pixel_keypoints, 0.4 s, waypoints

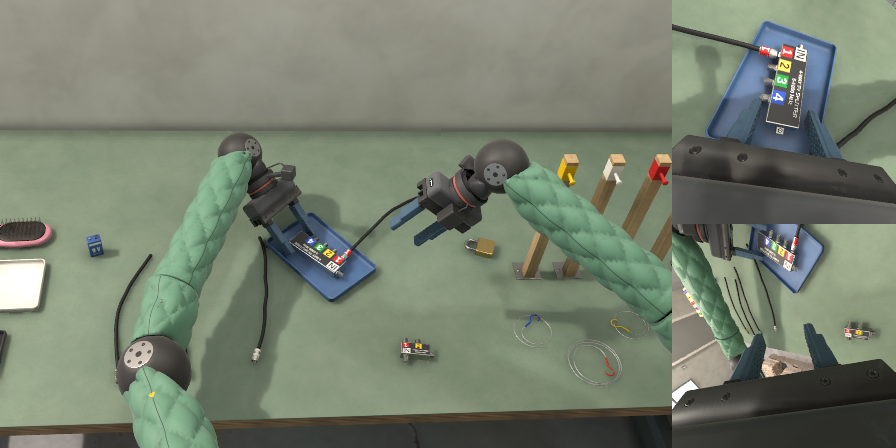R 127 11 1434, -67 50 55, 74 47 48, 50. L -75 31 1666, 55 81 21, -63 57 -53, 56. Camera 2099, 7 -67 -74

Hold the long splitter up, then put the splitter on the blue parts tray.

R622455500 L424420472
